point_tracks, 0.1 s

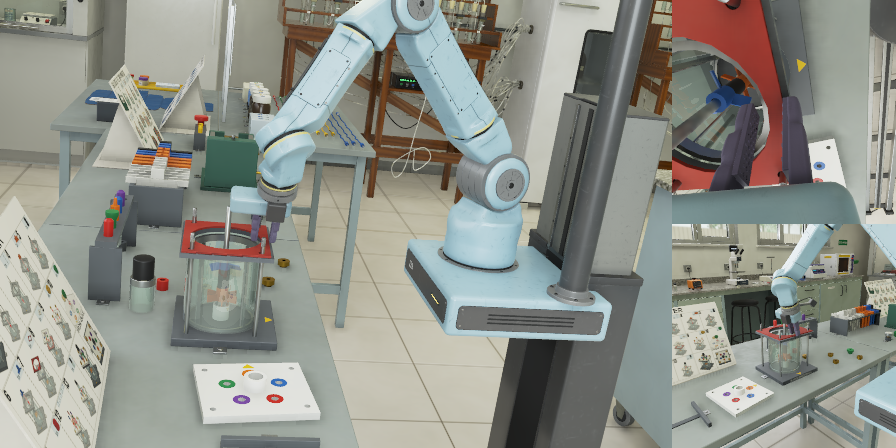R -118 19 1439, -18 80 57, 98 10 18, 21. Base. Camera 1421, 12 -95 -29
0: (279.1, 178.0, 1.370)
1: (258.1, 232.3, 1.435)
2: (280.8, 234.5, 1.442)
base: (0.000, 0.000, 0.000)

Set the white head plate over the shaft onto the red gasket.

0: (280.7, 174.8, 1.369)
1: (259.7, 229.3, 1.433)
2: (282.4, 231.5, 1.441)
